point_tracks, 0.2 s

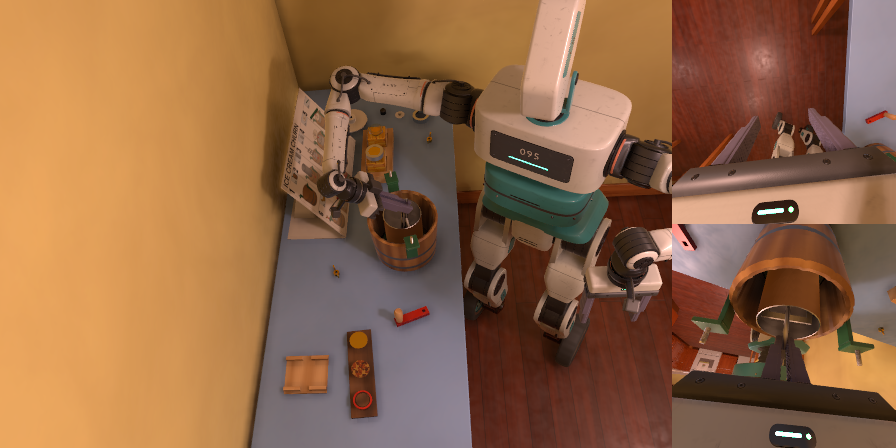R 199 -49 1746, 81 21 54, -20 -77 61, 9. L 581 194 1315, 16 58 80, -99 6 15, 90. Base. Camera 1590, -16 -58 -79
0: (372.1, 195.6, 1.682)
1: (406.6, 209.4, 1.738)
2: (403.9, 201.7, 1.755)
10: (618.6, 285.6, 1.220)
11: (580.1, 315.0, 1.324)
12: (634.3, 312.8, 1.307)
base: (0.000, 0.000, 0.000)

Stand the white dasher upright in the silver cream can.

0: (372.4, 196.7, 1.686)
1: (406.3, 209.3, 1.744)
2: (404.4, 204.0, 1.757)
10: (618.6, 285.7, 1.220)
11: (580.1, 315.0, 1.324)
12: (634.3, 312.9, 1.307)
